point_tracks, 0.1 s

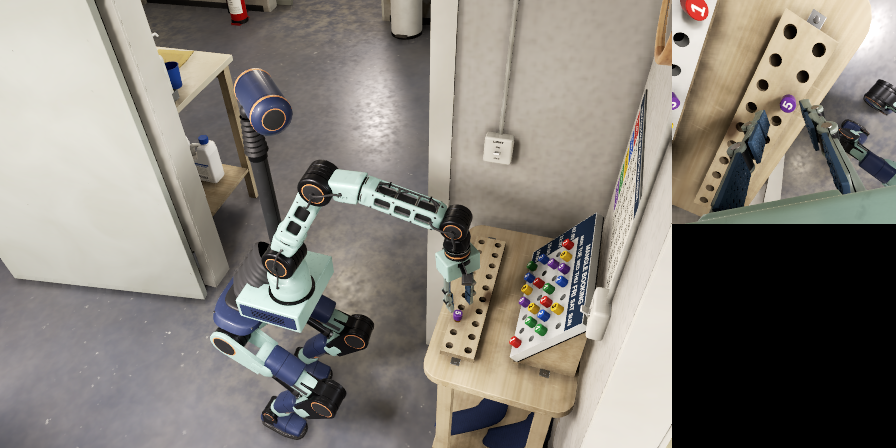R 331 204 1551, 17 74 65, -91 37 -18, 45. Base. Camera 2115, -10 -73 -68
0: (457.2, 268.5, 1.473)
1: (469.1, 294.5, 1.557)
2: (447.9, 304.0, 1.545)
base: (0.000, 0.000, 0.000)

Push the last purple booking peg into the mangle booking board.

0: (458.2, 273.2, 1.477)
1: (467.5, 298.9, 1.565)
2: (446.4, 307.7, 1.551)
